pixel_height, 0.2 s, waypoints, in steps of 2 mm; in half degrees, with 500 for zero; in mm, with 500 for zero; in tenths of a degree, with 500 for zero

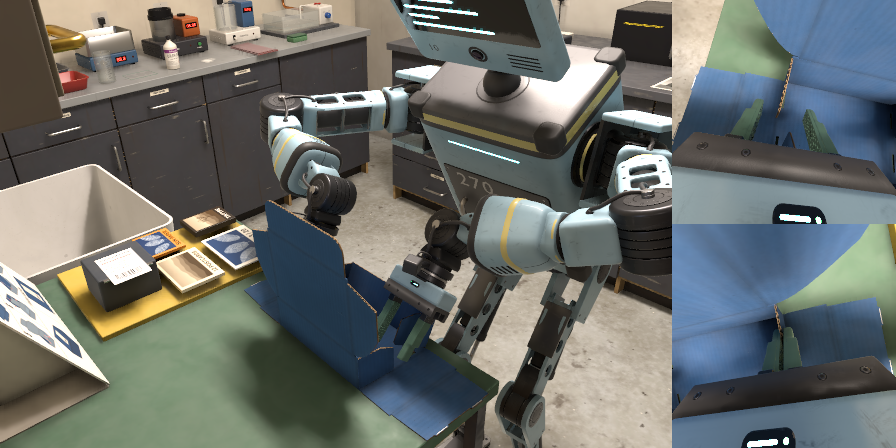R -111 663 924, -38 88 -29, -62 -1 79, 2. L 60 656 768, -53 74 -41, -61 1 79, 57. Base. Camera 1562, -2 48 88, 100 5 0

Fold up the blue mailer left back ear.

R296296448496499507498 L392348446498500502495 B500500500
